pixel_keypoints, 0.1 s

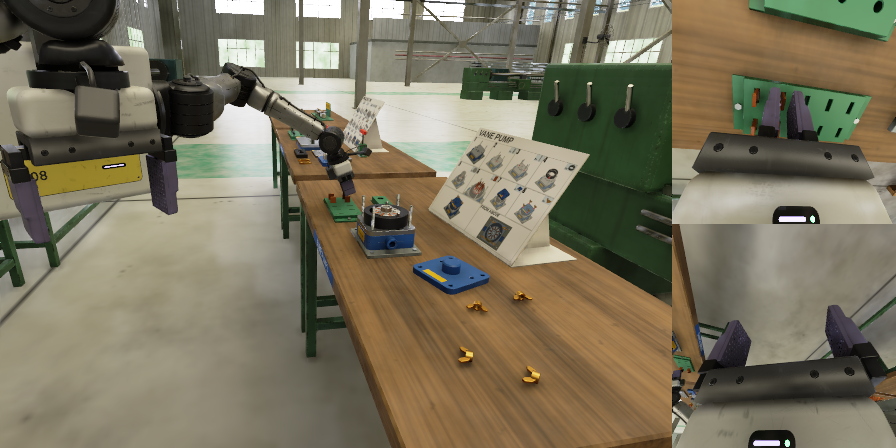R -206 -13 369, -2 93 36, -72 23 -66, 94. L 42 -111 1350, 32 86 40, 19 35 -92, 13. Camera 1256, 2 -93 -36

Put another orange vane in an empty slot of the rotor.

R244263500332458500194499500 L500402503513454503511450503
